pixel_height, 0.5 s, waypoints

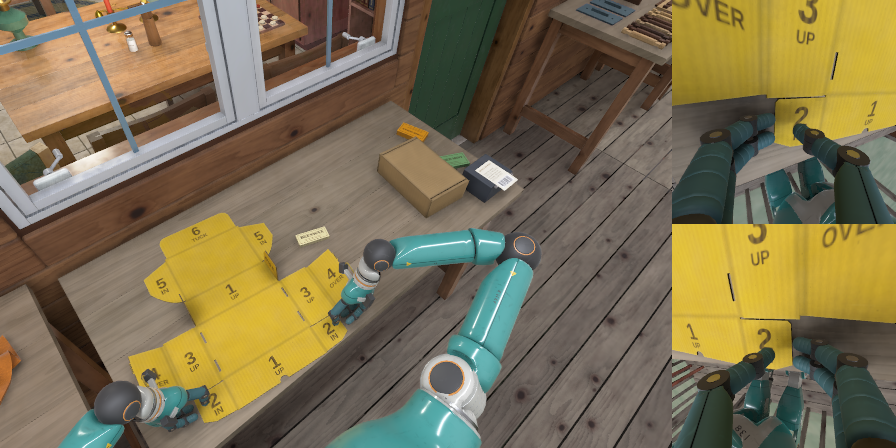R 56 979 464, -31 93 -21, 77 37 52, 19, tips 0 -19 145, 12 18 147, -12 17 147. L -265 977 246, 32 92 21, 76 -38 53, 19, tips 0 18 146, 12 -18 147, -12 -17 147. Base. Camera 1006, 3 79 62, 100 -4 0

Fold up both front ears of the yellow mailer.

R341319017500500500501t500500500i500500500m500500500 L197407019500500500501t500500500i500500500m500500500 B500500500
